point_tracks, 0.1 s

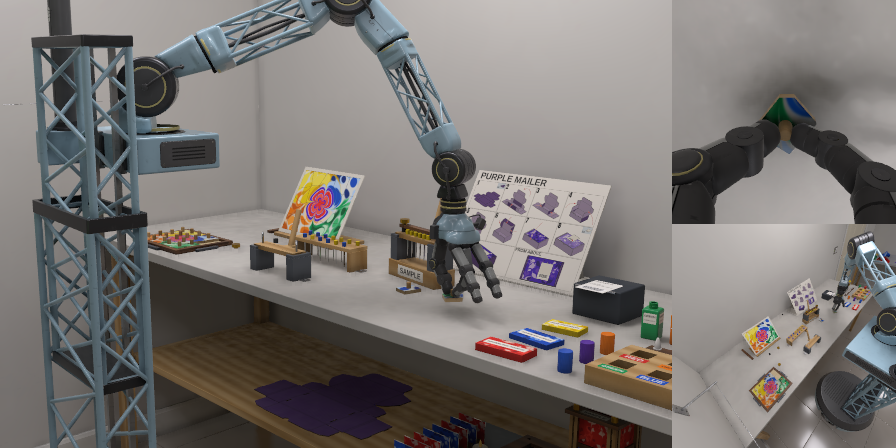R 270 145 1989, 1 98 19, 57 15 -81, 7, tips 0 -15 176, 30 114 165, 0 15 178, -30 114 165. Camera 583, 0 -98 -19
0: (451.9, 234.7, 1.966)
1: (447.3, 284.0, 2.000)
2: (455.1, 286.4, 1.978)
3: (0.000, -0.015, 0.176)
4: (0.030, 0.114, 0.165)
5: (0.000, 0.015, 0.178)
6: (-0.030, 0.114, 0.165)

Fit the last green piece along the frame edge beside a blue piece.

0: (436.2, 214.0, 1.994)
1: (432.0, 263.2, 2.025)
2: (438.3, 264.7, 2.010)
3: (0.000, -0.012, 0.175)
4: (0.030, 0.106, 0.170)
5: (0.000, 0.009, 0.176)
6: (-0.030, 0.106, 0.170)
